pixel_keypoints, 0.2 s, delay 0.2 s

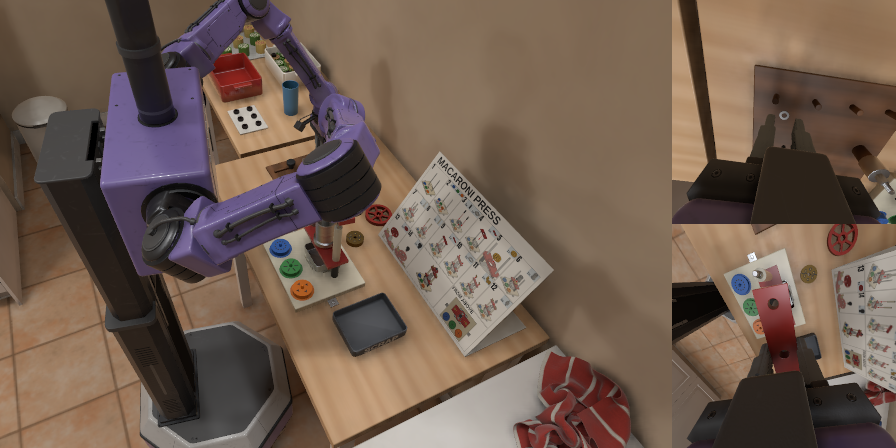R 1 -67 1087, -5 68 73, 95 -19 24, 36. L -45 -238 1562, -5 67 74, 43 68 -59, 26. Base. Camera 1825, 5 -67 -74

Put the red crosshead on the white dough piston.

R493390535482455532499446533 L486344500 B500500500
